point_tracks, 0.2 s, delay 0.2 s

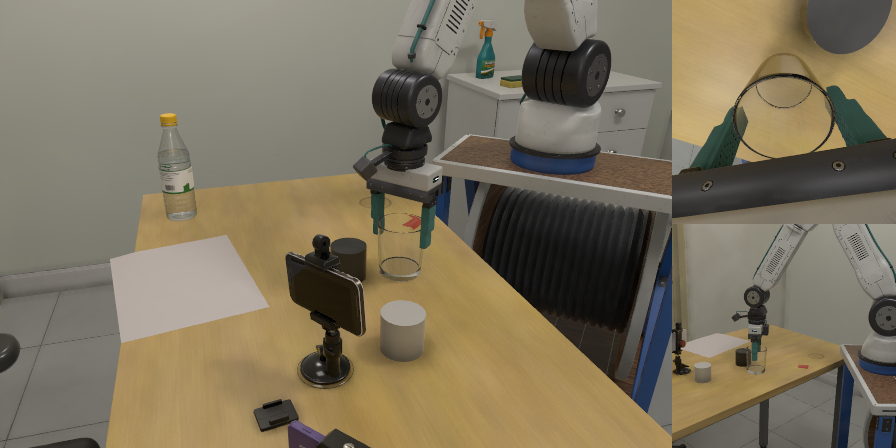R 108 15 908, 1 91 42, -80 -25 55, 79. Camera 470, -1 -91 -42
0: (403.1, 162.9, 0.858)
1: (426.9, 239.9, 0.881)
2: (375.3, 224.6, 0.936)

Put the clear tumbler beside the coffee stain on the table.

0: (403.3, 158.8, 0.855)
1: (424.9, 235.4, 0.880)
2: (377.4, 221.6, 0.931)
